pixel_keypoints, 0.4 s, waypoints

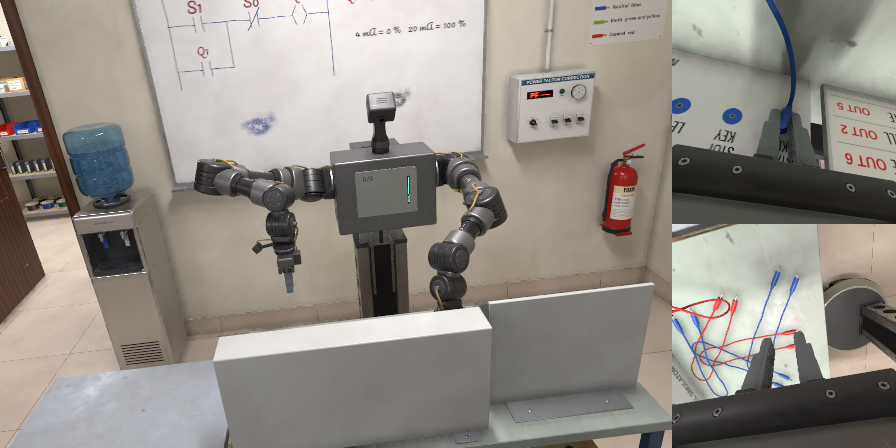R -142 191 1507, 9 92 39, -8 -38 92, 24. L 318 370 1256, 12 99 -11, 99 -12 3, 10. Base. Camera 960, -9 -92 -39

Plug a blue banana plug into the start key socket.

R448540499453597499453587499 L616646494627716492619717493
